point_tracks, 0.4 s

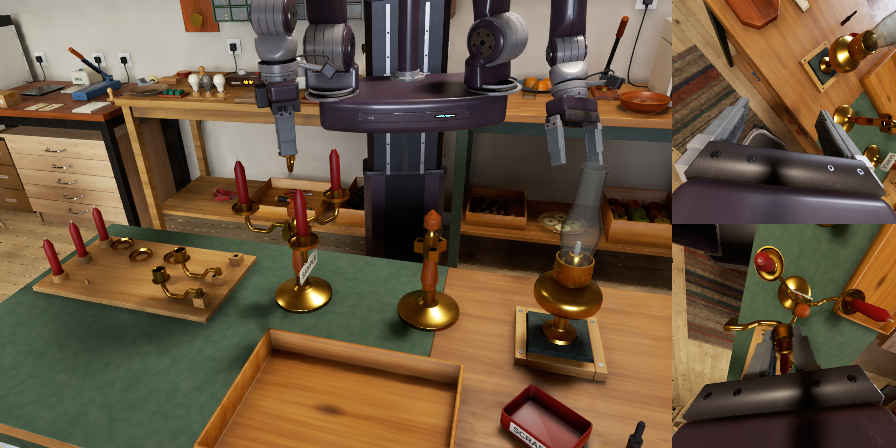R -91 -145 913, 5 88 48, 24 45 -86, 26. L 481 -128 985, 6 100 -7, -91 2 -42, 94. Base. Camera 633, -5 -87 -49
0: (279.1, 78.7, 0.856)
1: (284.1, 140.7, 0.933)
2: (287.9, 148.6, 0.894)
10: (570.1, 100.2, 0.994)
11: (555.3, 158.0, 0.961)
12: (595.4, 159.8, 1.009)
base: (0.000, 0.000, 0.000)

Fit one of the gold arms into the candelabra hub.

0: (318.9, 92.7, 0.814)
1: (317.8, 158.4, 0.883)
2: (331.0, 163.3, 0.858)
10: (569.9, 100.2, 0.994)
11: (555.1, 158.0, 0.961)
12: (595.2, 159.8, 1.009)
